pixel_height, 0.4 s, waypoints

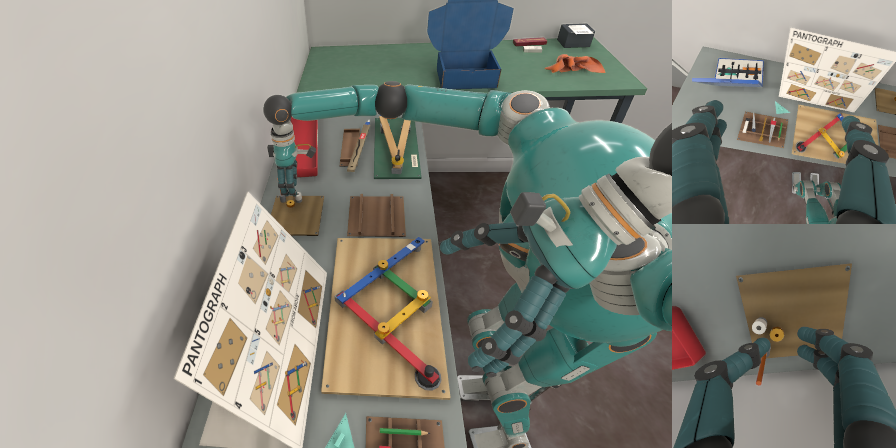R -170 719 940, 1 100 -2, -12 -2 -99, 30, tips 0 -24 146, 12 23 147, -12 23 147. L 121 374 278, -68 73 1, -5 -6 100, 126, tips 0 75 145, 12 -74 147, -12 -74 147. Base. Camera 809, -4 68 73, 100 6 0

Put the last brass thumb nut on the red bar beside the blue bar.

R287186076501480501499t500501500i500499500m500500500 L468296435500500501500 B500500500
